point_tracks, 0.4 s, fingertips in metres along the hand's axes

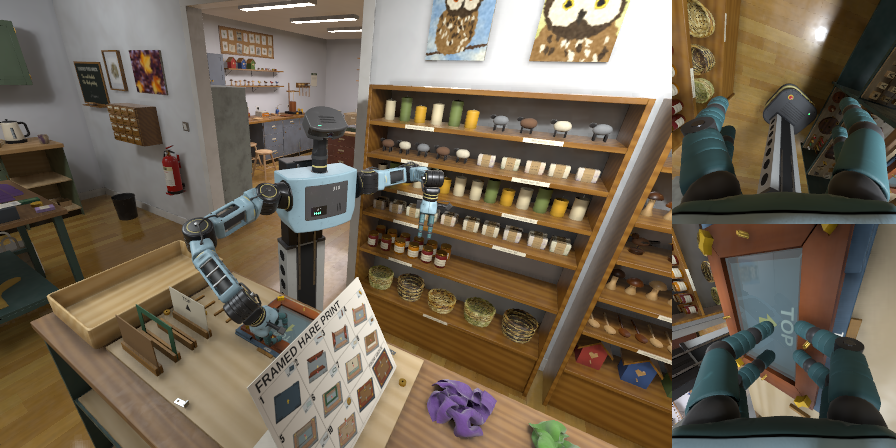R -184 332 983, 27 55 79, -45 80 -40, 20, tips 19 -18 131, 19 18 131, -19 18 131, -19 -18 131. L 378 20 1341, -4 91 42, -26 40 -88, 112, tips 19 66 131, 19 -66 131, -19 -66 131, -19 66 131. Base. Camera 787, 4 -91 -42
0: (258.4, 317.3, 0.888)
1: (279.5, 323.2, 0.991)
2: (272.8, 335.0, 0.975)
3 thumb: (0.019, -0.018, 0.131)
4 index: (0.019, 0.018, 0.131)
5 middle: (-0.019, 0.018, 0.131)
6 ring: (-0.019, -0.018, 0.131)
10: (428.3, 201.5, 1.291)
11: (423.4, 234.4, 1.283)
12: (423.8, 221.7, 1.399)
13 thumb: (0.019, 0.066, 0.131)
14 index: (0.019, -0.066, 0.131)
15 middle: (-0.019, -0.066, 0.131)
16 ring: (-0.019, 0.066, 0.131)
base: (0.000, 0.000, 0.000)

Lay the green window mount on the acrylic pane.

0: (250.5, 310.6, 0.874)
1: (271.4, 319.7, 0.975)
2: (265.4, 329.5, 0.961)
3 thumb: (0.019, -0.015, 0.131)
4 index: (0.019, 0.016, 0.131)
5 middle: (-0.019, 0.016, 0.131)
6 ring: (-0.019, -0.016, 0.131)
10: (428.3, 201.5, 1.290)
11: (423.4, 234.4, 1.283)
12: (423.8, 221.7, 1.399)
